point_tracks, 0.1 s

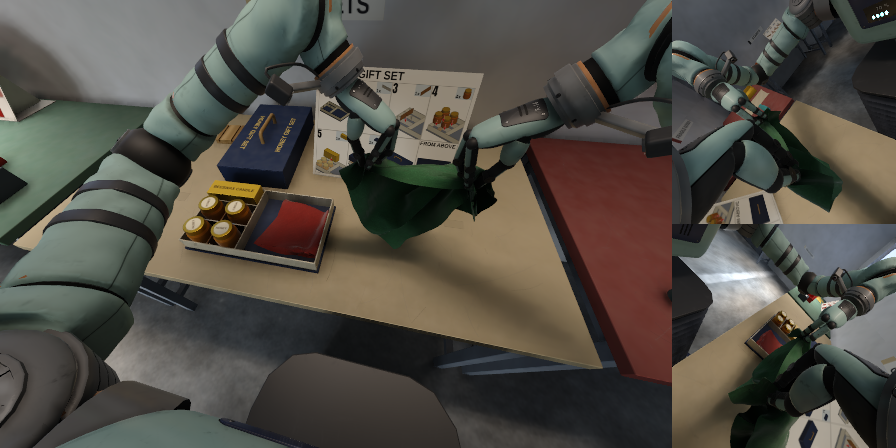R 199 -65 332, 4 58 82, -96 -21 20, 0, tips 13 27 105, 17 40 105, 2 39 105. L 54 -99 359, 4 58 81, -93 -27 24, 0, tips 12 -28 104, 18 -38 104, 4 -40 104. Base. Camera 511, -4 -58 -82
0: (520.3, 94.6, 0.234)
1: (476.5, 180.3, 0.330)
2: (461.9, 178.0, 0.334)
3: (0.013, 0.027, 0.105)
4: (0.017, 0.040, 0.105)
5: (0.002, 0.039, 0.105)
10: (377.0, 78.8, 0.261)
11: (362.8, 160.2, 0.361)
12: (374.9, 162.7, 0.356)
13: (0.012, -0.028, 0.104)
14: (0.018, -0.038, 0.104)
15: (0.004, -0.040, 0.104)
base: (0.000, 0.000, 0.000)

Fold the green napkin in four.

0: (495.5, 112.0, 0.243)
1: (459.6, 190.6, 0.339)
2: (445.7, 188.2, 0.343)
3: (0.015, 0.048, 0.097)
4: (0.016, 0.027, 0.099)
5: (0.004, 0.034, 0.102)
10: (360.9, 90.6, 0.268)
11: (351.2, 167.3, 0.368)
12: (362.9, 169.9, 0.363)
13: (0.015, -0.047, 0.097)
14: (0.016, -0.026, 0.098)
15: (0.004, -0.034, 0.101)
